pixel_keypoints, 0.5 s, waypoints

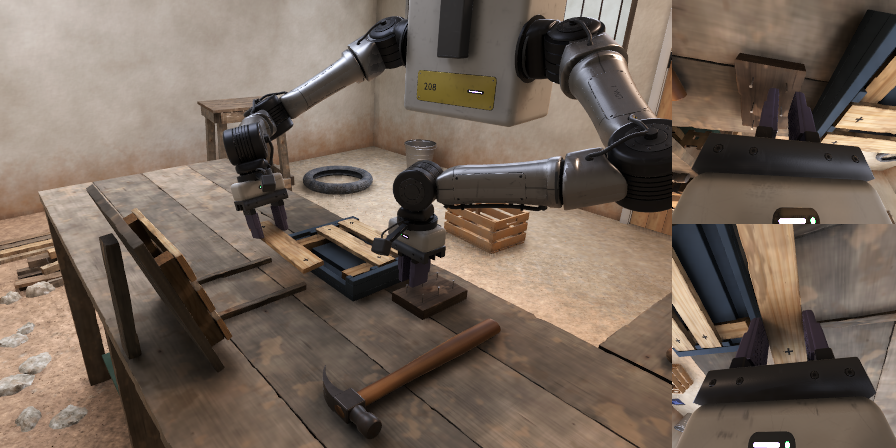R -134 9 985, 24 95 17, -82 30 -49, 44. L 141 94 890, 0 92 40, -59 -32 74, 16. Base. Camera 493, -1 -92 -40

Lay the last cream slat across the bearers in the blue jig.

R459414534487489535466503541 L580494506 B500500500
